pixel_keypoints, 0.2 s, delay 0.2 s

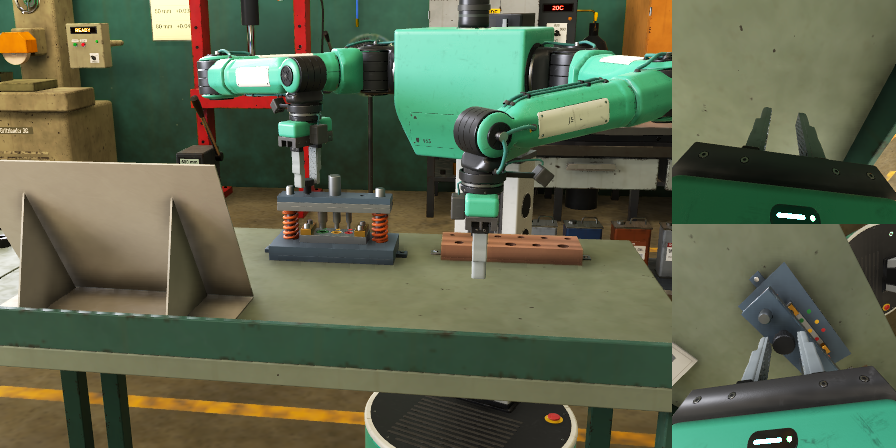R -58 -89 1517, 2 96 27, 64 -22 74, 34. L 221 66 1165, 1 96 27, -18 26 -95, 32. Base. Camera 474, -2 -96 -27

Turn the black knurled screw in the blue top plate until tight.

R469344500464437498476429502 L644449500 B500500500
